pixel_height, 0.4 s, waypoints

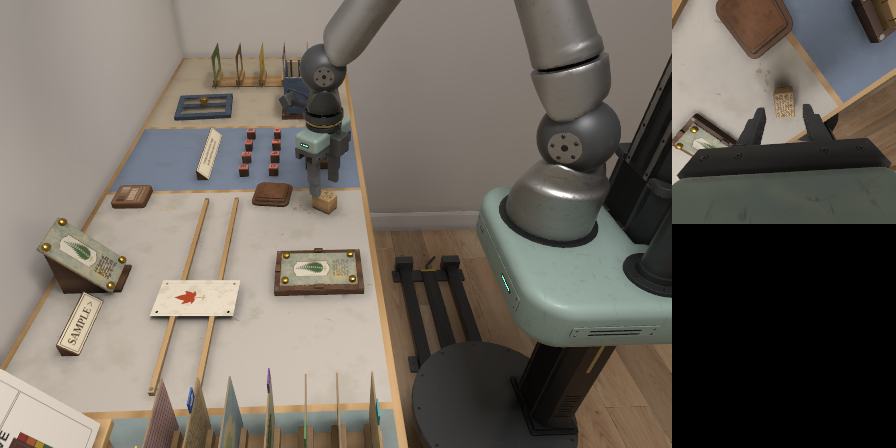R -18 510 763, 0 100 0, 57 0 82, 50. Base. Camera 574, 1 63 78, 100 -1 0

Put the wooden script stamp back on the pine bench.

R323161119501501500500 B500501500
